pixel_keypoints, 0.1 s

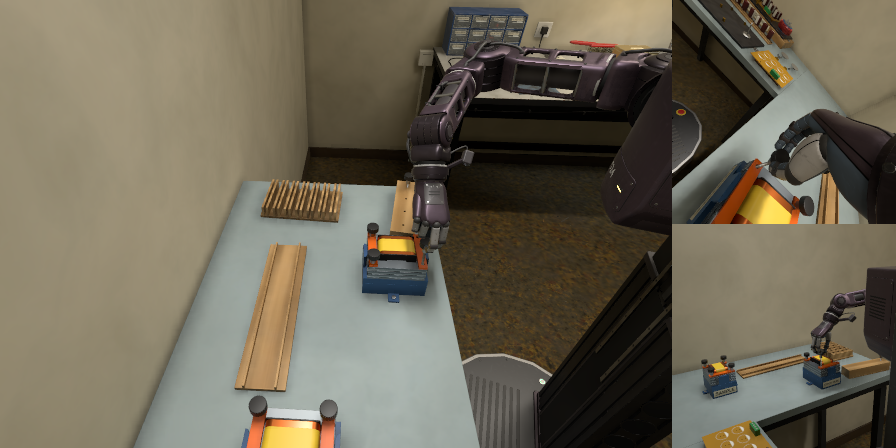R 181 32 732, -4 75 66, 3 66 -75, 17, tips 12 24 104, 19 52 104, 4 56 105, -9 36 47, -18 35 43. Base. Camera 662, 1 -75 -66

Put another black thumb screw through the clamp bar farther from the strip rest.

R605450504590519496592531511t500507498i500498500m500494498r500500500l500500500 B500500500
